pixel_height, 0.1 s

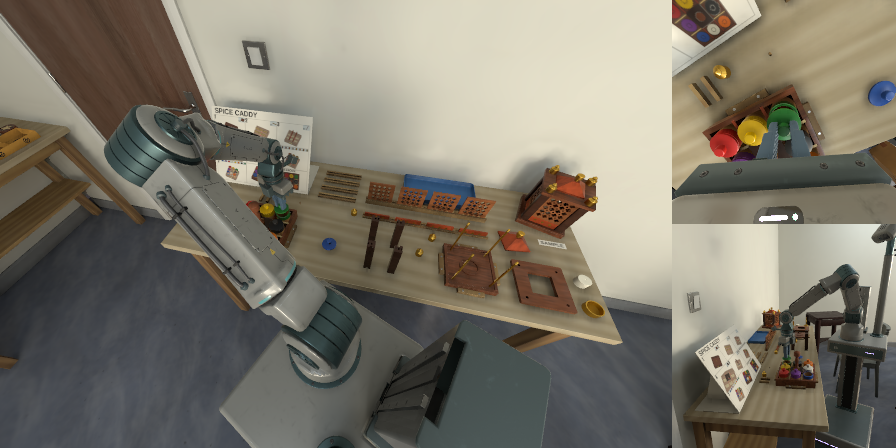R -197 641 590, 0 100 0, 81 0 -58, 16. Base. Head -55 52. Camera 743, 0 79 62, 100 0 0

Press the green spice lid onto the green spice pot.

R280206087500500500484 B500500500
